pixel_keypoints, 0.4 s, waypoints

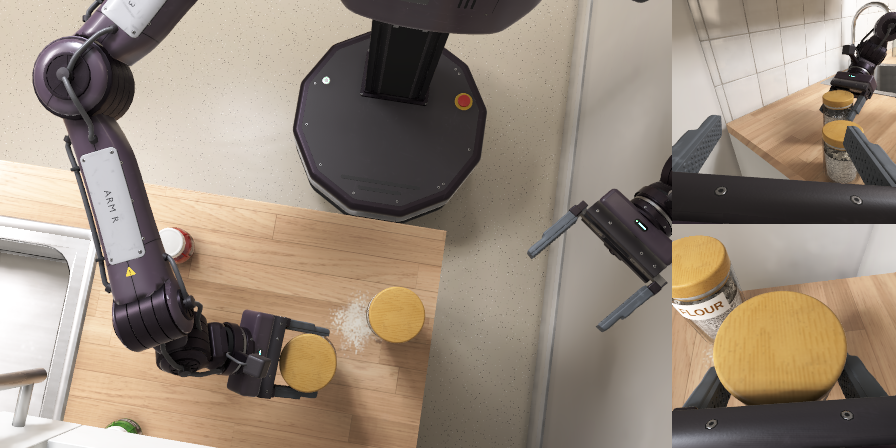R -33 200 966, 78 24 57, -20 97 -13, 78. L 293 76 826, -77 64 -1, -61 -72 32, 110. Camera 1981, -1 -14 -99

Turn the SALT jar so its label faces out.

R407662498485670492456750495 L805498501696533501771650500
